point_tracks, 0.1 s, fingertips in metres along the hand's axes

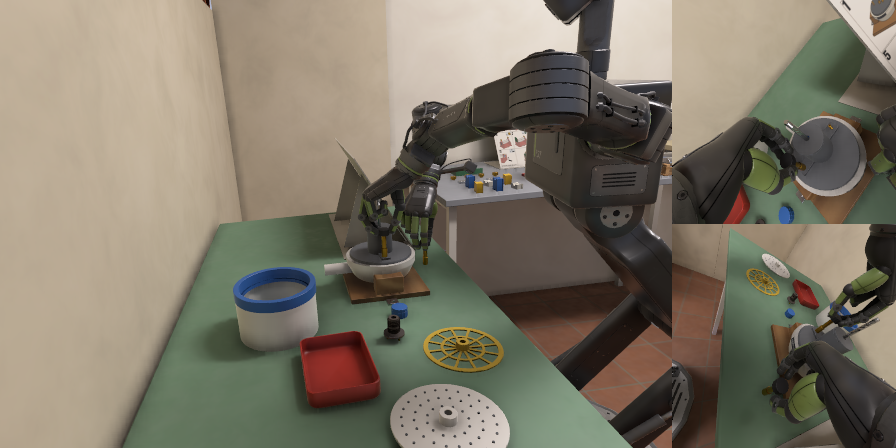R 217 42 1104, 7 95 31, -48 30 -83, 32, tips 15 24 124, 24 70 125, 6 70 125, -10 40 66, -22 39 59. L 102 9 963, 7 95 31, 96 2 -27, 16, tips 18 -31 124, 24 -62 125, 6 -63 125, -10 -41 58, -21 -41 53. Base. Camera 457, -7 -95 -31
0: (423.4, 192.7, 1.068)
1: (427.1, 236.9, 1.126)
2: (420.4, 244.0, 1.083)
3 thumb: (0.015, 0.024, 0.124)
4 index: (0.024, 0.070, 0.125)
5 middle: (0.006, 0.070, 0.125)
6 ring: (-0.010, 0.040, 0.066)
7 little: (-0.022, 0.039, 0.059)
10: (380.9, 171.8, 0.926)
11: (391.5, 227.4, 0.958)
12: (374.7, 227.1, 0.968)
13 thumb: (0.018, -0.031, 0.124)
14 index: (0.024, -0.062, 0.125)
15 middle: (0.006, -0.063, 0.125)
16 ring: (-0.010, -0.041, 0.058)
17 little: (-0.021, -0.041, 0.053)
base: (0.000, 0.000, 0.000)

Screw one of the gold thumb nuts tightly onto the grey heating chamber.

0: (423.4, 192.8, 1.067)
1: (427.1, 236.9, 1.126)
2: (420.3, 244.1, 1.083)
4 index: (0.023, 0.070, 0.125)
5 middle: (0.006, 0.071, 0.125)
7 little: (-0.021, 0.039, 0.058)
10: (381.0, 172.4, 0.925)
11: (387.6, 228.5, 0.957)
12: (379.0, 227.2, 0.968)
13 thumb: (0.016, -0.051, 0.117)
14 index: (0.022, -0.051, 0.121)
15 middle: (0.006, -0.054, 0.121)
16 ring: (-0.011, -0.042, 0.057)
17 little: (-0.021, -0.042, 0.051)
